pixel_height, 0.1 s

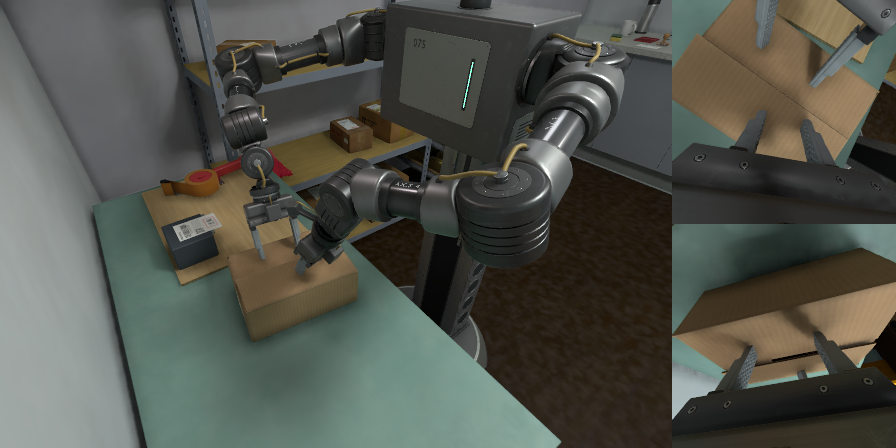R -143 575 637, 19 90 -39, 90 0 44, 80. L -69 570 584, -35 89 29, 65 1 76, 49. Base. Camera 695, -1 62 78, 100 2 0

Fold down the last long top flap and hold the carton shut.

R278249115501501500501 L314254123502468501501 B500500500
